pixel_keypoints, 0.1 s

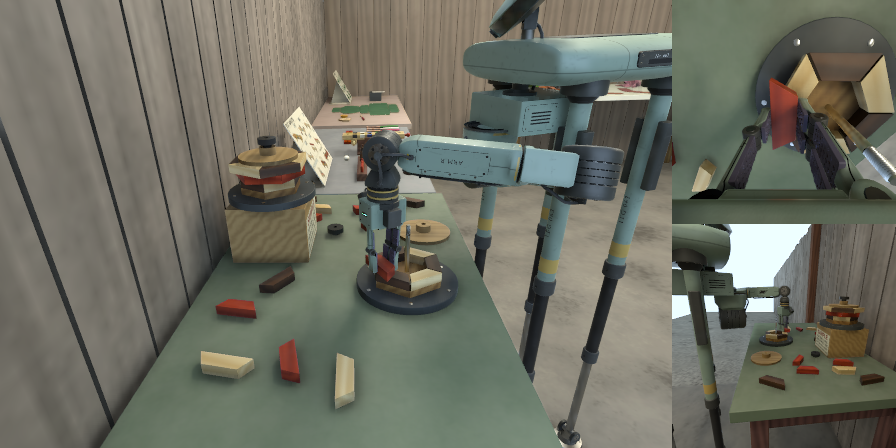R 99 81 894, 3 91 42, 90 -21 39, 30. Base. Camera 531, -4 -91 -42

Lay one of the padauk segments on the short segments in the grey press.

R545478500532560497557549504 B500500500
